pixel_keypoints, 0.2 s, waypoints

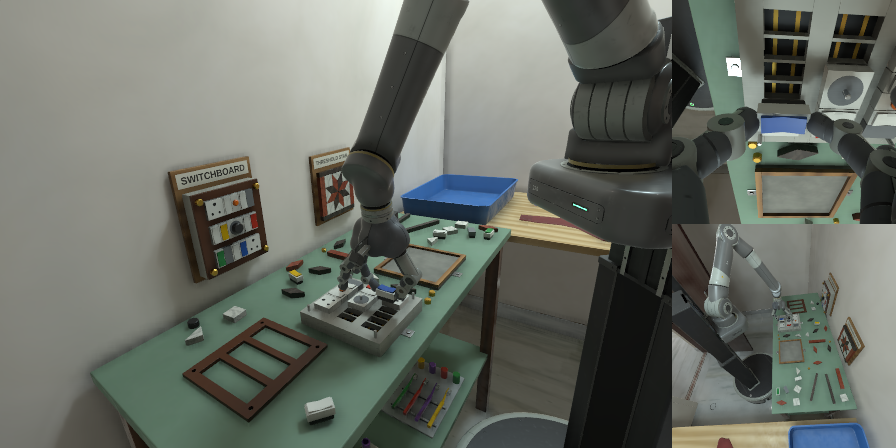R 108 134 739, 17 85 49, -79 -18 58, 39, tips 0 -33 176, 30 95 176, 0 30 178, -30 99 175. Base. Camera 1291, -8 -94 -33

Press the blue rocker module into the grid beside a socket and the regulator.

R543524502559597508540589496t500513496i500500500m500481494r500500500 B500500500
